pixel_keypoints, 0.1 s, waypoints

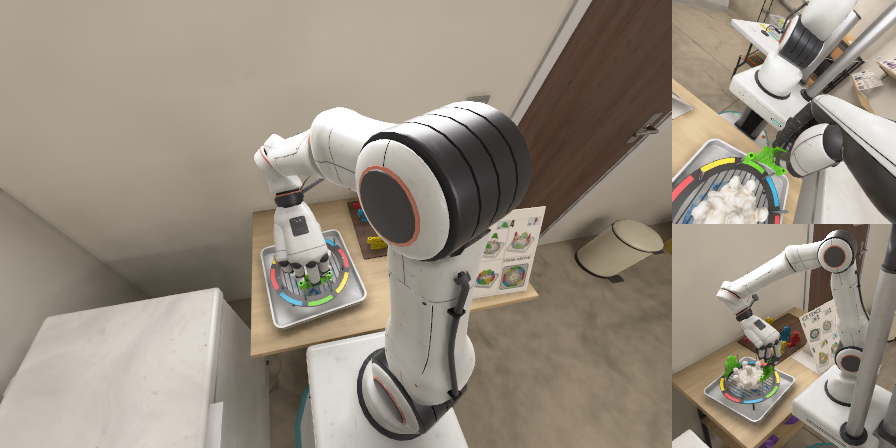R -52 121 651, 3 67 74, 32 69 -65, 2, tips 21 53 176, 34 75 179, 8 77 178, -15 60 79, -31 59 72. Base. Camera 1634, 0 -63 -77

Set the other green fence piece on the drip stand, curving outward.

R473526508479566502480572510t501515495i498492497m500494497r500500500l501500500 B500500500
